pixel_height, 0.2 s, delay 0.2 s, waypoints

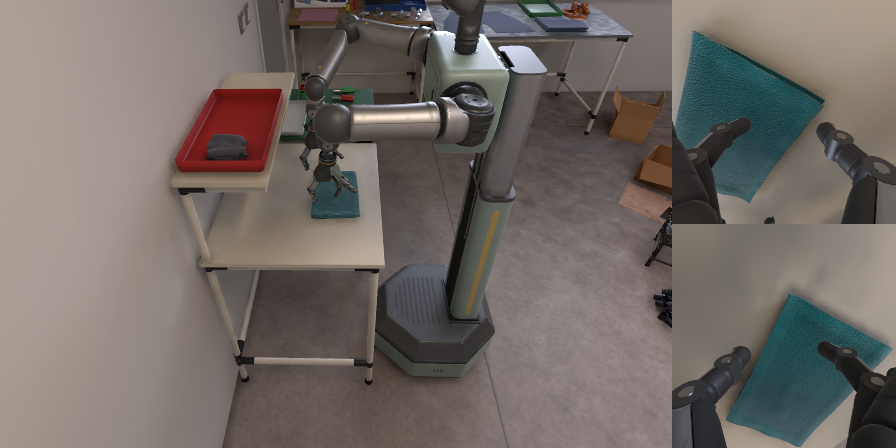R -99 956 1415, -5 100 3, 85 3 53, 65, tips 0 -42 145, 23 102 129, 0 41 147, -23 102 129. L -57 957 1208, -7 100 3, -90 -5 -43, 64, tips 0 41 145, 23 -102 129, 0 -40 147, -23 -102 129. Base. Camera 1039, -2 67 74, 100 2 0

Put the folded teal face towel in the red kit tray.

R317170082507418506501t500499500i500500501m500501500r500501499 L341194085507433509501t500500500i500500500m500499500r500500500 B500500500
